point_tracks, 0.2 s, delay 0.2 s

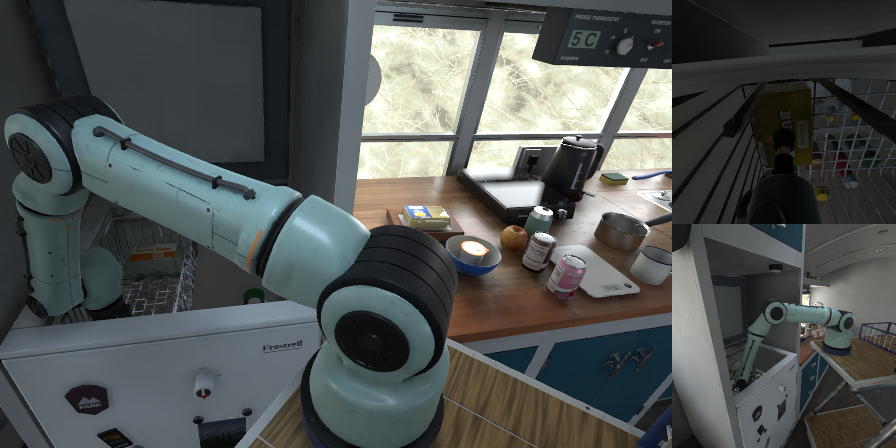R -486 261 847, -7 84 54, -38 -52 77, 0. Camera 1423, 7 -84 -53
0: (102.9, 300.7, 0.782)
1: (116.7, 343.5, 0.839)
2: (117.3, 336.7, 0.854)

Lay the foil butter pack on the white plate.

0: (99.5, 283.9, 0.757)
1: (113.8, 327.8, 0.817)
2: (114.3, 320.9, 0.832)
